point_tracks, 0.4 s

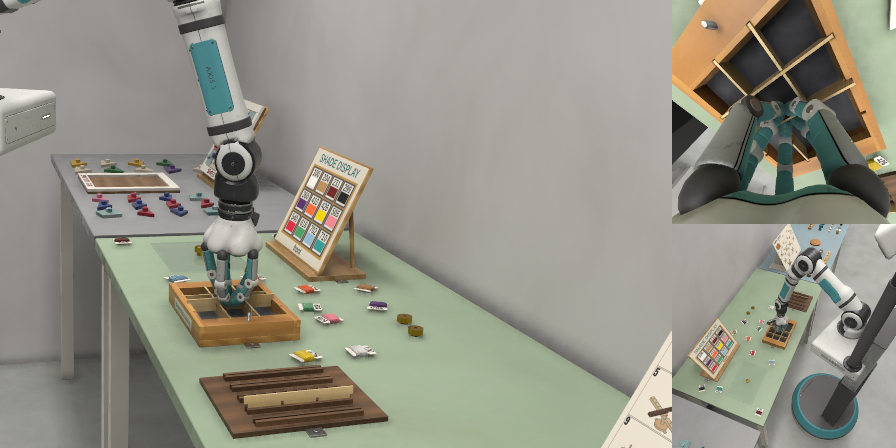R -191 128 1656, -10 95 29, 35 31 -88, 12, tips 0 -10 145, 10 -2 146, 8 14 147, -7 14 147, -8 -1 150. Base. Camera 1394, 6 -98 -21
0: (232.6, 230.8, 1.621)
1: (226.1, 291.2, 1.670)
2: (230.5, 297.9, 1.642)
3: (0.000, -0.010, 0.145)
4: (0.010, -0.002, 0.146)
5: (0.008, 0.014, 0.147)
6: (-0.007, 0.014, 0.147)
7: (-0.008, -0.001, 0.150)
base: (0.000, 0.000, 0.000)

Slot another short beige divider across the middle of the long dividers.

0: (232.7, 233.4, 1.623)
1: (226.9, 294.9, 1.666)
2: (229.7, 299.1, 1.649)
3: (0.000, -0.008, 0.143)
4: (0.006, 0.001, 0.144)
5: (0.006, 0.008, 0.144)
6: (-0.006, 0.008, 0.144)
7: (-0.003, 0.005, 0.147)
